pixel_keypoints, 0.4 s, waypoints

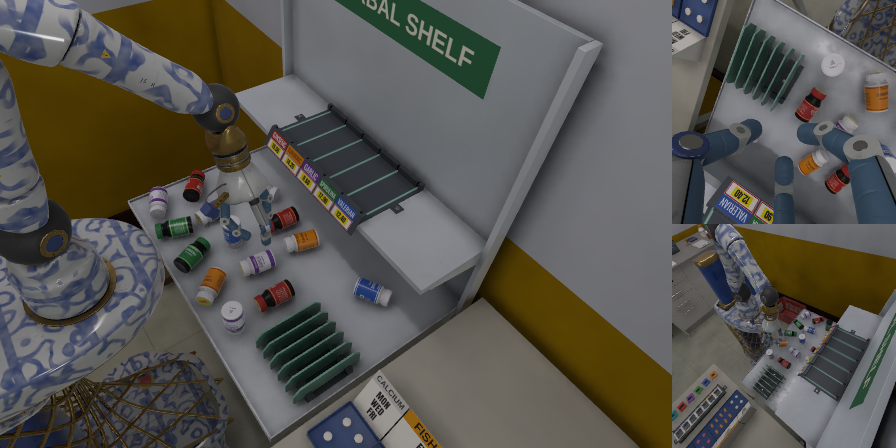R -148 13 894, 16 78 61, -56 -44 70, 34, tips 0 -31 147, 19 11 147, -20 11 147. Base. Camera 1728, 5 -65 -76

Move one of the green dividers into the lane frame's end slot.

R427505512448582524440568506t500511498i492495497m509495497 B500500500
